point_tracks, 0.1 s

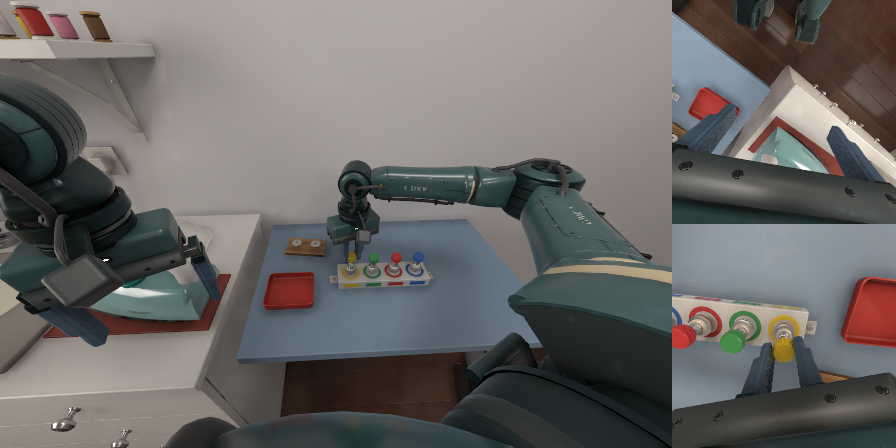R 39 80 563, 0 80 61, -93 23 -30, 25. L -215 104 273, 0 80 61, -88 29 -38, 110. Base. Camera 495, 0 -80 -61
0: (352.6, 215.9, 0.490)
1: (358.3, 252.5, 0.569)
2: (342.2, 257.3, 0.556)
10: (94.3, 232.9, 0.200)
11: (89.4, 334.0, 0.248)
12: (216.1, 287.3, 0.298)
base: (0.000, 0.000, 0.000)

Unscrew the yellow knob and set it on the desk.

0: (352.8, 213.5, 0.485)
1: (356.7, 251.3, 0.563)
2: (344.1, 255.0, 0.552)
10: (94.2, 232.7, 0.200)
11: (89.4, 333.9, 0.248)
12: (216.1, 287.2, 0.298)
